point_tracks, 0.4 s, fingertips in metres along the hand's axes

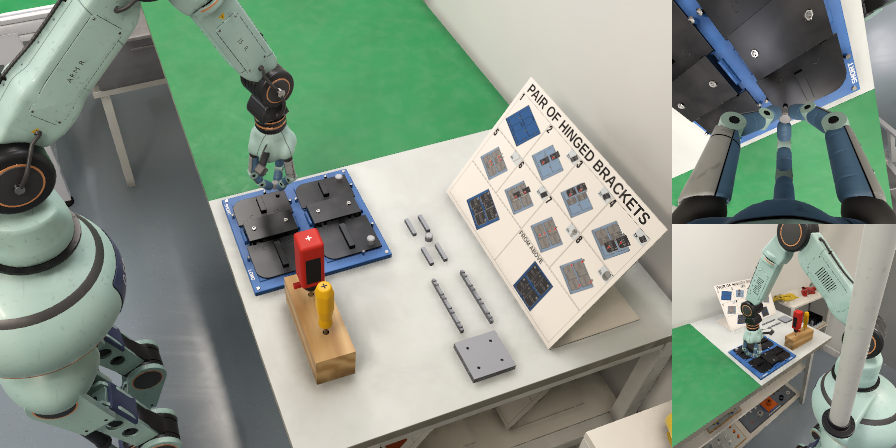R -122 -86 1502, 0 68 74, -76 -47 44, 11, tips 0 -12 146, 12 7 147, -12 7 146. Base. Camera 1927, -1 -67 -74
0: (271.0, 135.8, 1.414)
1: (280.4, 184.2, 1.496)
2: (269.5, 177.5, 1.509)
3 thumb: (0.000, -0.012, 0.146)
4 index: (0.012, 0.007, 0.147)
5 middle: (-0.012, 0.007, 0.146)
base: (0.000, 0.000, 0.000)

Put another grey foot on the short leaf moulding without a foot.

0: (271.8, 138.2, 1.429)
1: (279.3, 184.7, 1.513)
2: (272.2, 180.3, 1.522)
3 thumb: (0.000, -0.001, 0.141)
4 index: (-0.002, -0.002, 0.138)
5 middle: (0.000, 0.000, 0.139)
